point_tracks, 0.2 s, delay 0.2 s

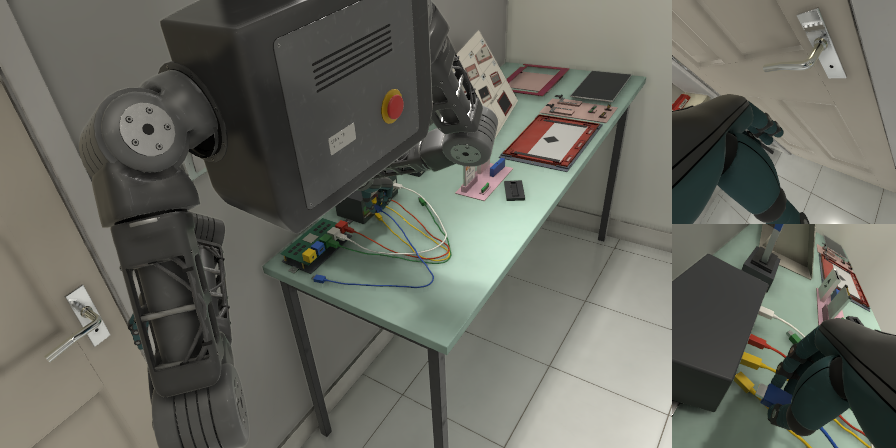R 115 -50 1552, 10 76 64, 74 -49 47, 15, tips 15 32 124, 24 62 125, 7 63 125, -10 42 56. L -309 194 1042, 15 80 58, 96 -25 10, 96, tips 15 12 123, 21 -106 124, 4 -106 125, -13 -107 122. Base. Camera 949, -14 -81 -58
0: (373.6, 170.6, 1.475)
1: (371.3, 208.5, 1.543)
2: (380.1, 202.6, 1.560)
3: (0.015, 0.032, 0.124)
4: (0.024, 0.062, 0.125)
5: (0.007, 0.063, 0.125)
6: (-0.010, 0.042, 0.056)
10: (151.2, 277.8, 0.973)
11: (202.8, 316.7, 1.048)
12: (142.3, 333.2, 1.036)
13: (0.015, 0.012, 0.123)
14: (0.021, -0.106, 0.124)
15: (0.004, -0.106, 0.125)
16: (-0.013, -0.107, 0.122)
base: (0.000, 0.000, 0.000)

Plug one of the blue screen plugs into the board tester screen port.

0: (390.7, 153.7, 1.538)
1: (389.4, 189.8, 1.609)
2: (393.5, 186.4, 1.620)
3: (0.016, 0.045, 0.121)
4: (0.023, 0.056, 0.124)
5: (0.006, 0.057, 0.123)
6: (-0.010, 0.043, 0.056)
10: (151.2, 277.7, 0.973)
11: (202.8, 316.7, 1.048)
12: (142.3, 333.2, 1.036)
